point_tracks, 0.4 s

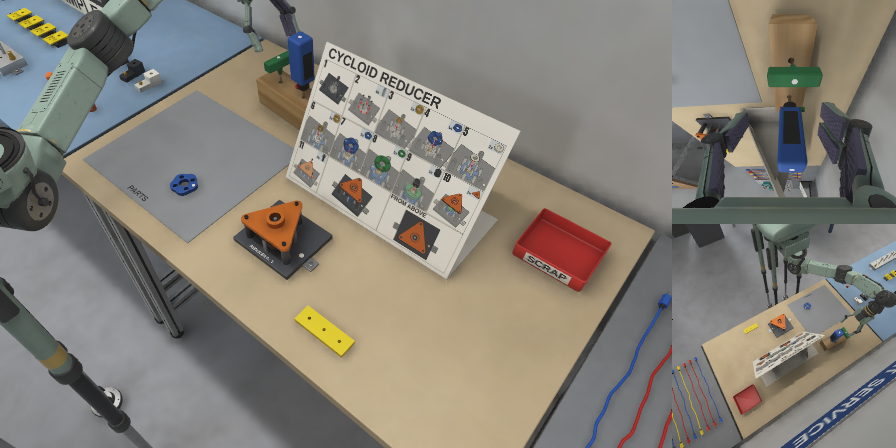R -136 -414 1171, 31 82 48, 72 -53 44, 85. Base. Camera 831, -2 -64 -77
0: (252.8, -19.3, 1.114)
1: (255.1, 45.9, 1.148)
2: (291.7, 28.0, 1.195)
base: (0.000, 0.000, 0.000)

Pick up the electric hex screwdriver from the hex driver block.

0: (256.8, -20.7, 1.115)
1: (259.4, 44.5, 1.151)
2: (295.6, 26.2, 1.196)
